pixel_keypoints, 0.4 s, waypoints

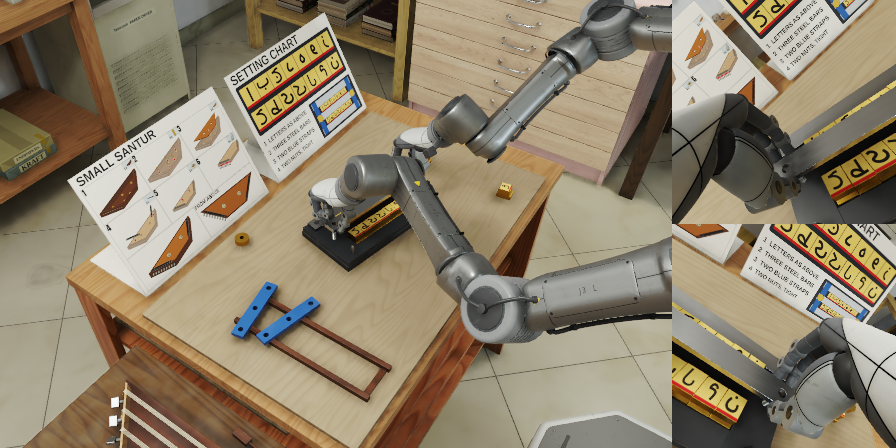R 166 -110 1461, 1 72 70, -68 -50 53, 22, tips 16 33 133, 25 70 135, 6 70 135, -11 46 60. L -2 -2 1348, 1 72 70, 69 50 -52, 22, tips 16 -33 133, 26 -71 135, 7 -71 134, -11 -47 60. Base. Camera 1843, 0 -72 -70

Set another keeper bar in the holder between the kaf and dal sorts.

R575368504576435507566427501t495535485i498482494m500482492r500500500 L497437505502507508493497502t501463483i497520493m499517493r500500500 B500500500
